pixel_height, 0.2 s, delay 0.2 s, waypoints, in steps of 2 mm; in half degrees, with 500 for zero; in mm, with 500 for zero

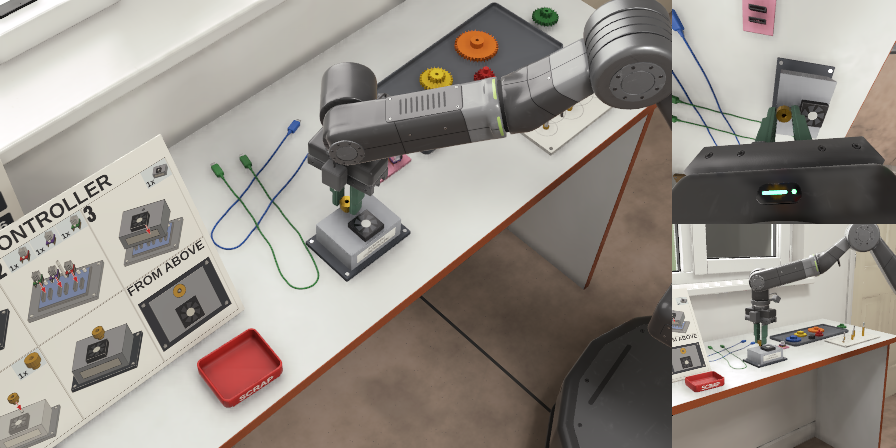R 14 1169 921, 0 100 0, 83 0 -56, 21. Camera 1980, 0 80 60, 100 0 0

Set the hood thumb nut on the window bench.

R346199406500404500480
